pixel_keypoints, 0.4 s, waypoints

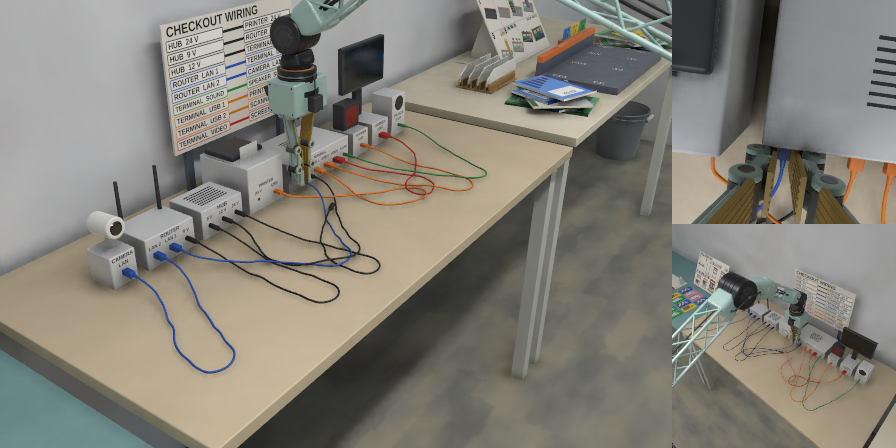R -84 -120 1760, 1 88 47, 59 -38 71, 12. Base. Camera 1567, -1 -88 -47

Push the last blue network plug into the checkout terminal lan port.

R463354500458429497471419503 B500500500
